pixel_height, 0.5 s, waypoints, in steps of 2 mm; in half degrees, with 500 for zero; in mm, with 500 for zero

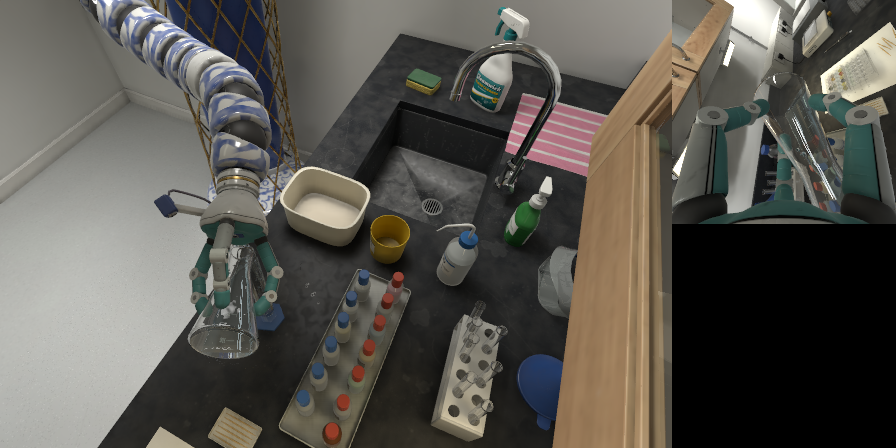R -133 447 193, 2 22 -98, -1 98 22, 54, tips 0 -27 145, 34 20 146, -34 20 146. Camera 1656, 1 82 58, 100 -1 0

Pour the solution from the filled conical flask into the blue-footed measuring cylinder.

R227298607495500500485t500511496i454487475m546487475
